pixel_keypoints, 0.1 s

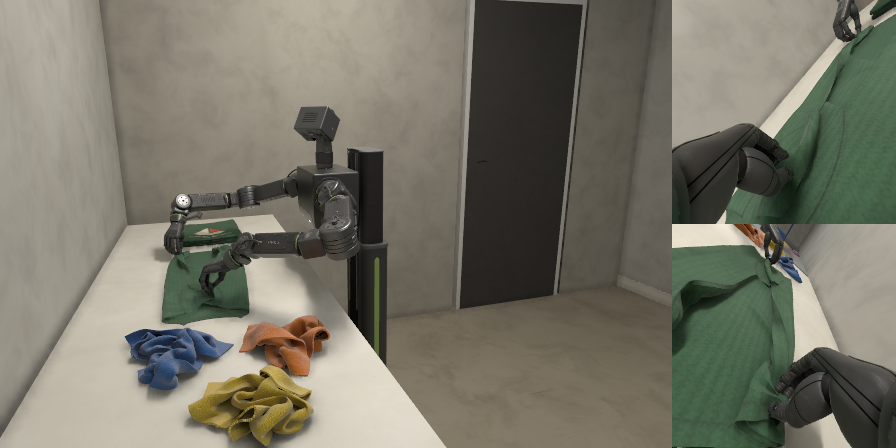R -626 111 1860, 2 97 24, -7 24 -97, 12, tips 13 27 105, 18 51 105, 3 51 105, -10 51 102, -23 52 92. L -386 198 1445, -25 93 27, 96 28 -8, 0, tips 14 -41 101, 18 -52 106, 3 -49 106, -11 -44 102, -23 -46 92. Base. Camera 1372, -2 -97 -24

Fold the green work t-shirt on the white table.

R340496501345537503341543497t500498500i500501500m500501500r500502500l500502500 L382540501382595501373591502t499513504i500503499m501500500r500493500l500495500 B500500500
